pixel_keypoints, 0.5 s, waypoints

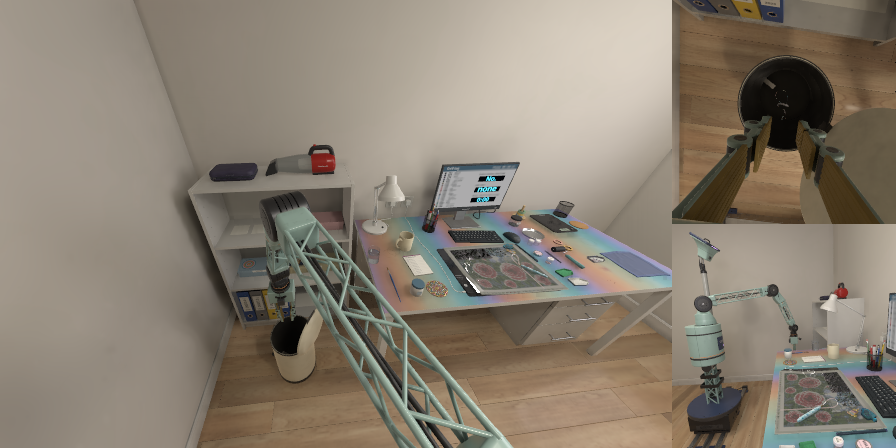R -262 493 1199, 0 83 56, 100 -6 8, 40. Base. Camera 1605, 0 -83 -55

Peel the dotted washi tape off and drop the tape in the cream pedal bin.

R444587434441612438453611438 B500500500
